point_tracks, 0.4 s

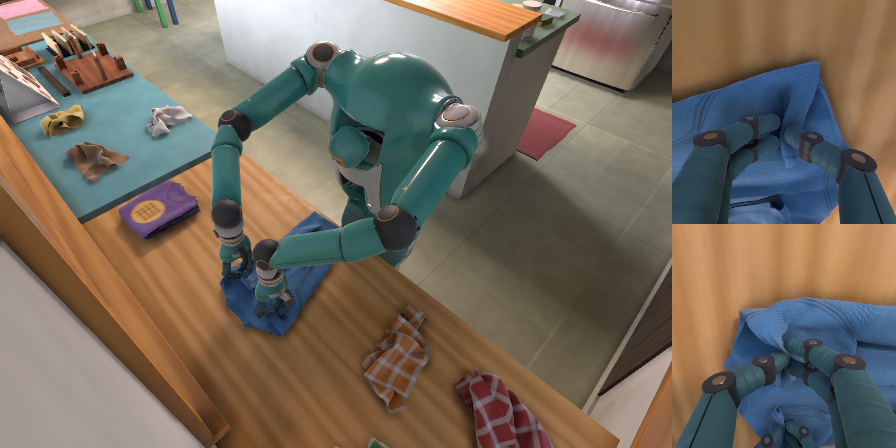R -270 141 1132, -3 70 71, 65 -52 55, 0, tips 0 -4 141, 12 8 145, -12 7 145. L -167 235 1080, -5 71 71, -73 46 -51, 4, tips 0 9 141, 12 -12 144, -12 -12 143. Base. Camera 1761, 0 -67 -74
0: (233.1, 244.6, 1.047)
1: (236.7, 274.9, 1.126)
2: (242.3, 270.7, 1.137)
3: (0.000, -0.004, 0.141)
4: (0.012, 0.008, 0.145)
5: (-0.012, 0.007, 0.145)
10: (270.4, 283.4, 0.996)
11: (269.6, 312.6, 1.074)
12: (276.8, 307.5, 1.087)
13: (0.000, 0.009, 0.141)
14: (0.012, -0.012, 0.144)
15: (-0.012, -0.012, 0.143)
base: (0.000, 0.000, 0.000)

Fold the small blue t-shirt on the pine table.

0: (233.0, 244.6, 1.047)
1: (236.7, 274.9, 1.126)
2: (242.2, 270.7, 1.137)
3: (0.000, 0.016, 0.129)
4: (0.012, -0.011, 0.135)
5: (-0.012, -0.011, 0.136)
10: (271.6, 282.6, 0.997)
11: (271.4, 311.3, 1.077)
12: (277.4, 307.1, 1.087)
13: (0.000, -0.009, 0.131)
14: (0.012, 0.005, 0.137)
15: (-0.012, 0.005, 0.137)
